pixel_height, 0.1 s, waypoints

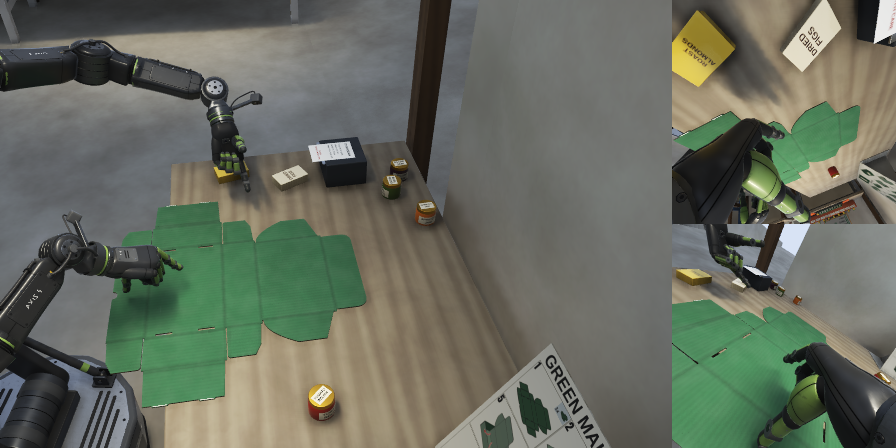R -381 937 875, 13 96 23, 92 -20 32, 72, tips 15 -17 121, 21 101 126, 5 40 64, -9 37 59, -21 38 54. L -215 858 1153, 39 3 -92, 6 -100 -1, 72, tips 15 16 122, 21 -101 126, 6 -40 64, -9 -38 58, -21 -37 55. Base. Camera 989, 0 67 75, 100 -1 0

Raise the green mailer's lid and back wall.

R154281038504500490501t500501501i500504498m500500500r500499501l501499501 L243174121500501499499t500500499i500496498m500500500r500500501l501500500 B500500500
